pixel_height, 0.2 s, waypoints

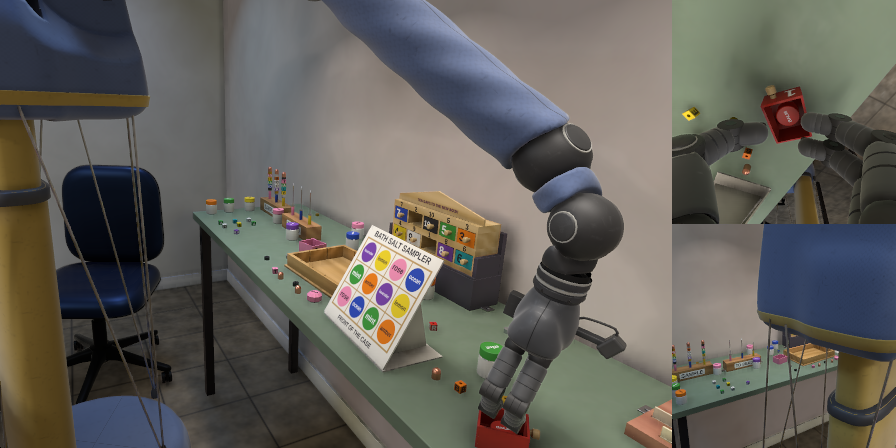R 253 385 539, -13 98 12, -64 1 -76, 33, tips 0 -28 158, 15 27 160, -15 27 160. Base. Camera 442, 1 26 97, 100 -4 0

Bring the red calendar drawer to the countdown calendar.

R513405057503470504501t500500500i500500500m500500499 B500500500
